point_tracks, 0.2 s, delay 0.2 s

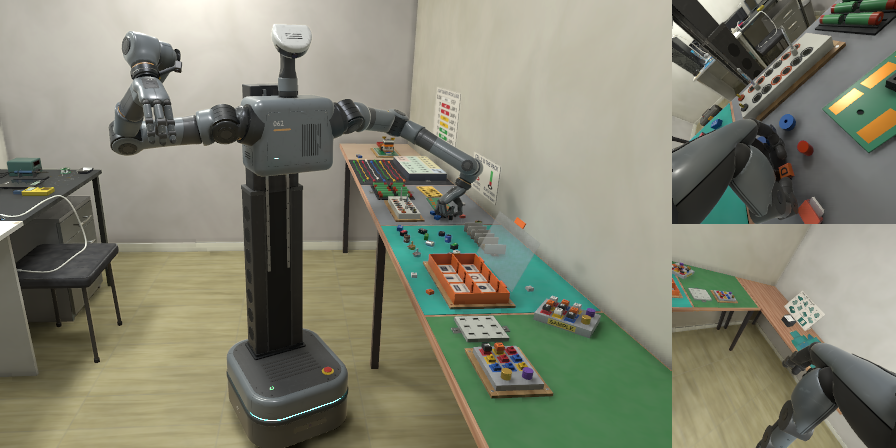R -419 -217 1200, -2 94 34, 47 31 -82, 96, tips 17 -13 122, 29 106 123, 6 107 125, -18 107 121. L 461 -25 2002, 17 93 31, 98 -18 -1, 14, tips 17 -25 108, 26 -67 108, 6 -44 75, -13 -40 67. Base. Camera 644, 2 -94 -34
0: (156.8, 82.0, 1.160)
1: (157.4, 129.7, 1.248)
2: (166.4, 137.3, 1.152)
3: (0.017, -0.013, 0.122)
4: (0.029, 0.106, 0.123)
5: (0.006, 0.107, 0.125)
6: (-0.018, 0.107, 0.121)
10: (446.1, 188.5, 1.965)
11: (453.2, 216.2, 2.002)
12: (445.0, 217.7, 2.002)
13: (0.017, -0.025, 0.108)
14: (0.026, -0.067, 0.108)
15: (0.006, -0.044, 0.075)
16: (-0.013, -0.040, 0.067)
base: (0.000, 0.000, 0.000)

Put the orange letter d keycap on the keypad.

0: (157.2, 81.9, 1.159)
1: (157.8, 129.7, 1.248)
2: (166.8, 137.3, 1.152)
10: (451.3, 188.9, 1.962)
11: (452.1, 217.5, 2.002)
12: (445.6, 217.6, 2.001)
13: (0.017, -0.030, 0.108)
14: (0.025, -0.063, 0.109)
